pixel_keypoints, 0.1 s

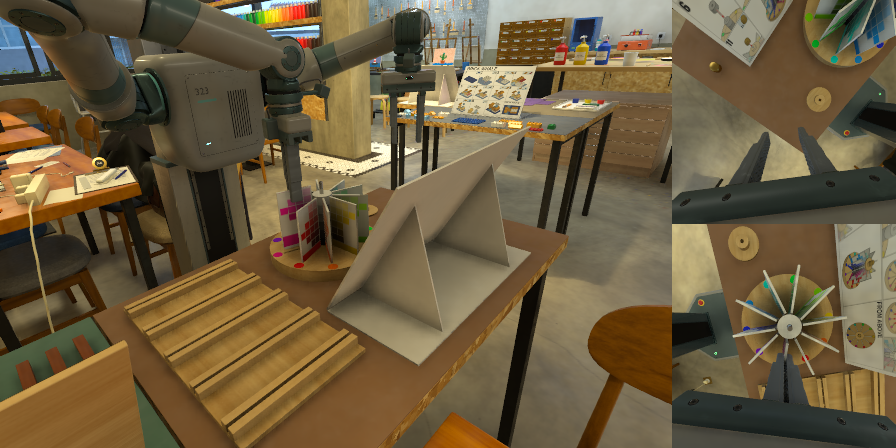R -85 -60 793, 6 90 43, 46 36 -81, 3. L 187 -228 1020, 6 90 43, -100 5 2, 52. Base. Camera 431, -6 -90 -43

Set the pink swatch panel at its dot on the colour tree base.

R452369501456454498459457504 L570300500 B500500500
